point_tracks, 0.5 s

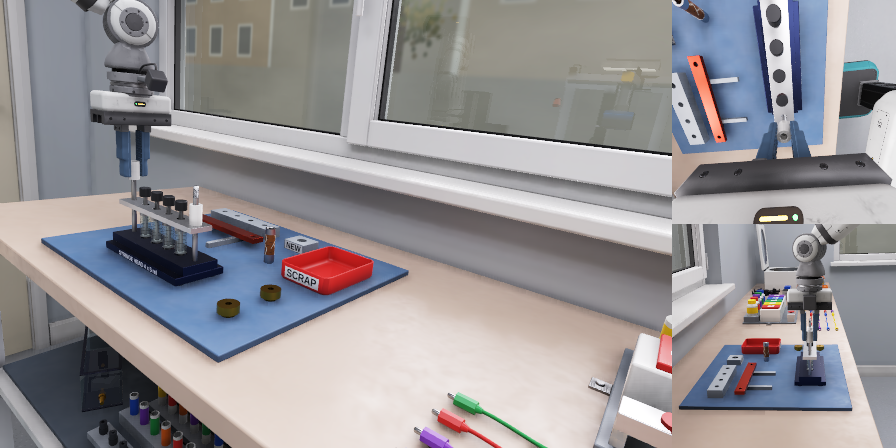R -337 -92 734, -10 96 26, -62 15 -77, 17. Base. Camera 284, 10 -96 -26
0: (131.1, 93.2, 0.703)
1: (143.4, 167.4, 0.749)
2: (121.7, 168.5, 0.720)
base: (0.000, 0.000, 0.000)

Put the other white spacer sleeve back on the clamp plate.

0: (131.1, 113.1, 0.711)
1: (141.8, 185.4, 0.754)
2: (123.7, 186.9, 0.730)
